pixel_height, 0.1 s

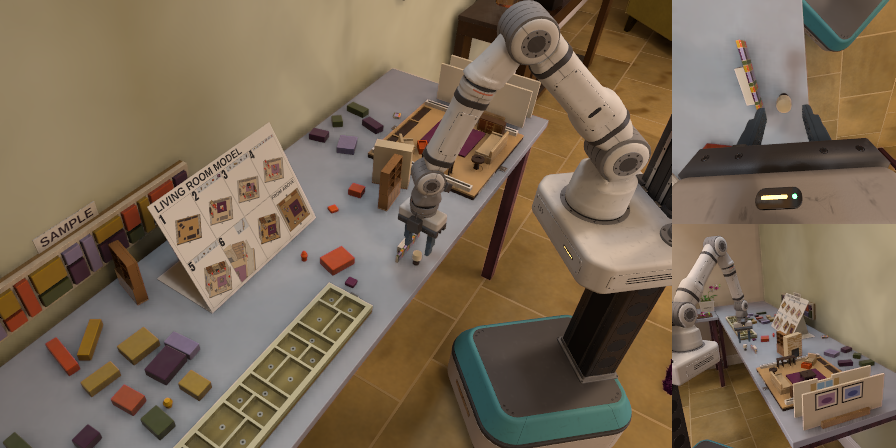R 225 1052 1063, 1 100 0, 78 -1 -62, 49. Base. Camera 1102, 1 68 73, 100 -1 0

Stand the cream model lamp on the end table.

R417246043
